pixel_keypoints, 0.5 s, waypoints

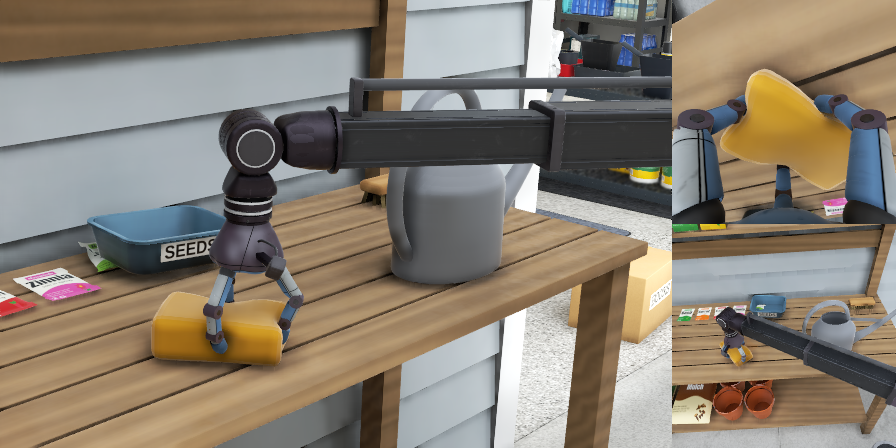R -117 136 1383, -6 95 29, -100 -7 3, 79, tips 0 -46 147, 40 23 147, -44 24 147. Camera 571, 4 -96 -29

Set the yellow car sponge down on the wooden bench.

R405547459436689459368682459t500502500i498498500m505499500
